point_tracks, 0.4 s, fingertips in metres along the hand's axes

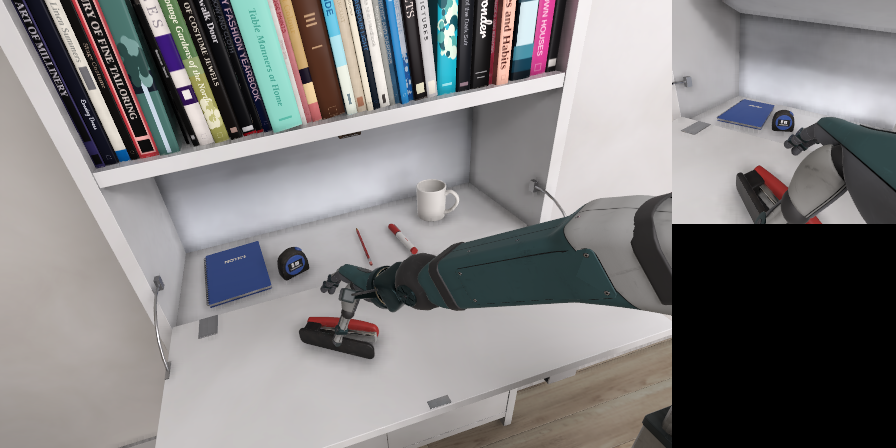R -6 160 699, -45 75 49, -17 -61 78, 96, tips 15 -13 123, 21 105 124, 4 107 125. Camera 578, -13 -84 -53
0: (363.1, 264.7, 0.640)
1: (336.8, 337.2, 0.654)
2: (326.7, 287.2, 0.744)
3 thumb: (0.015, -0.013, 0.123)
4 index: (0.021, 0.105, 0.124)
5 middle: (0.004, 0.107, 0.125)

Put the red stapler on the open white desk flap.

0: (346.2, 261.8, 0.630)
1: (336.9, 335.2, 0.659)
2: (313.1, 284.6, 0.736)
3 thumb: (0.015, -0.013, 0.122)
4 index: (0.021, 0.106, 0.124)
